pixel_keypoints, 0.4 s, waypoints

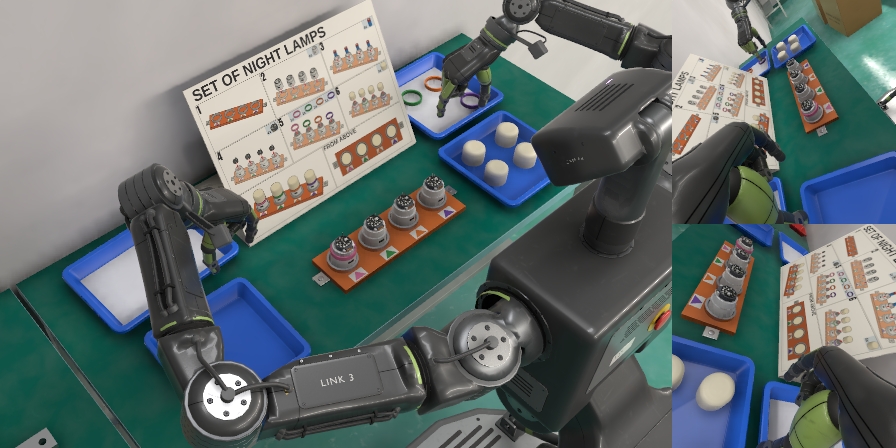R 247 -231 1577, 0 67 74, -94 26 -24, 50, tips 15 3 125, 15 92 126, 6 44 74, -10 40 66, -22 39 60. L -157 41 1217, 1 67 74, -62 58 -52, 40, tips 15 -9 124, 15 -84 125, 7 -43 74, -10 -40 66, -22 -39 59. Base. Camera 1106, 0 -67 -75

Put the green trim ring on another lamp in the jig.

R579216570590287562560288572t500500500m500500500r500500500l500501500 L387457500383555501408523499t500500500i500500500m500500500r500500500l500500500 B500500500
